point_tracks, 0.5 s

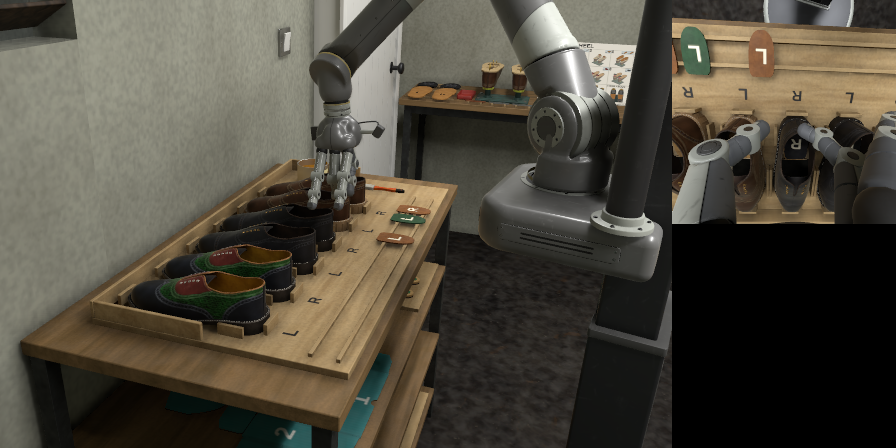R 19 -74 1466, 9 94 34, -34 35 -88, 37, tips 0 -32 176, 30 123 159, 0 29 178, -30 122 160. Base. Camera 641, 2 -92 -39
0: (338.8, 138.8, 1.426)
1: (347.3, 186.7, 1.491)
2: (339.1, 194.3, 1.441)
3: (0.000, -0.032, 0.176)
4: (0.030, 0.123, 0.159)
5: (0.000, 0.029, 0.178)
6: (-0.030, 0.122, 0.160)
base: (0.000, 0.000, 0.000)

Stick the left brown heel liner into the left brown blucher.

0: (355.2, 165.0, 1.479)
1: (382.7, 205.9, 1.526)
2: (376.3, 214.2, 1.475)
4: (0.030, 0.125, 0.156)
6: (-0.030, 0.126, 0.156)
